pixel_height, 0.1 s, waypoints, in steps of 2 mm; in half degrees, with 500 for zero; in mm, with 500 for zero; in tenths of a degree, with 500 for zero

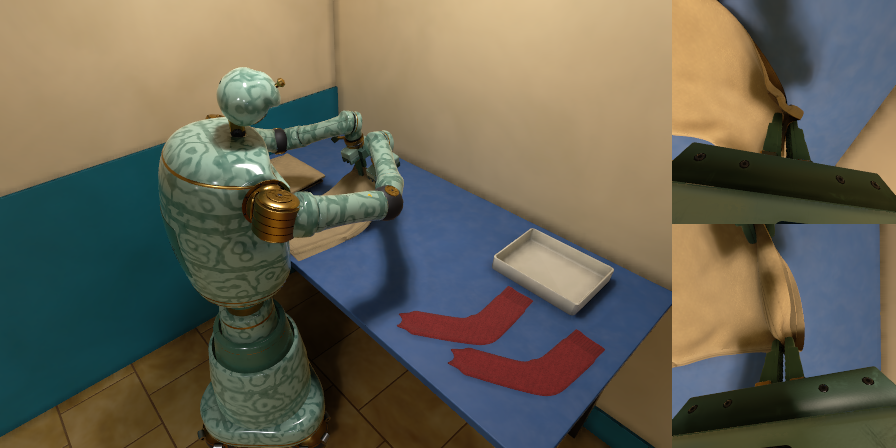R 145 840 1317, 16 94 30, 75 -32 58, 5. L 68 843 1425, 21 97 10, 72 -23 65, 8. Base. Camera 1778, -2 61 80, 100 4 0

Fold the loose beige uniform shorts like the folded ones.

R384178486499500503495 L359164484498500502497 B500500500
